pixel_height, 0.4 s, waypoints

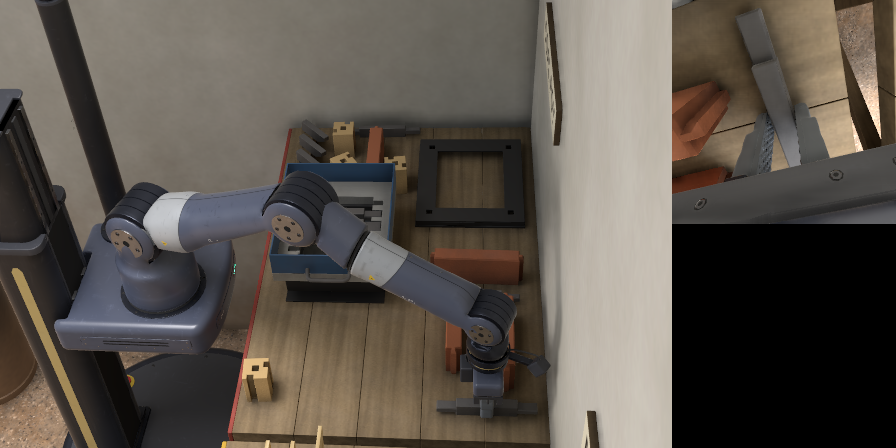R 140 1442 1030, 0 100 0, -9 0 -100, 23. Base. Camera 1465, -6 69 72, 100 8 0

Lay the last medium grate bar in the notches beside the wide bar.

R485400031500500500477 B500500500
